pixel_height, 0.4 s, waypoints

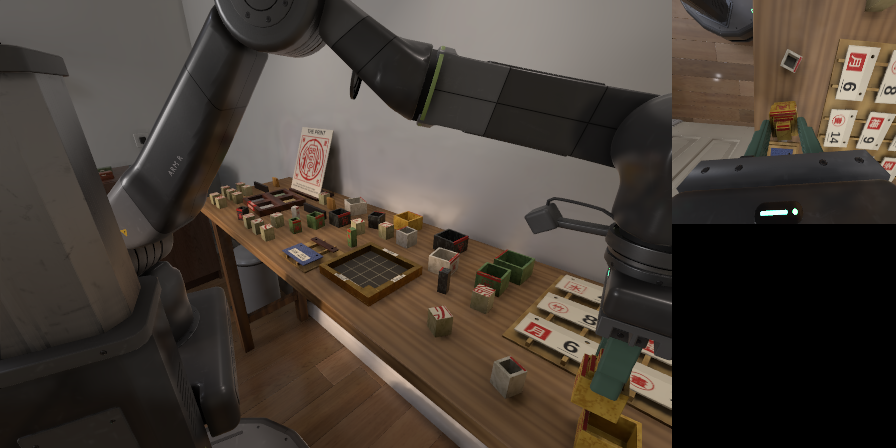R 263 281 232, 0 100 0, 66 0 75, 38. Base. Camera 396, -2 41 91, 100 6 0

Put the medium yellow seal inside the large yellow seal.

R626388098500500500490 B500500500
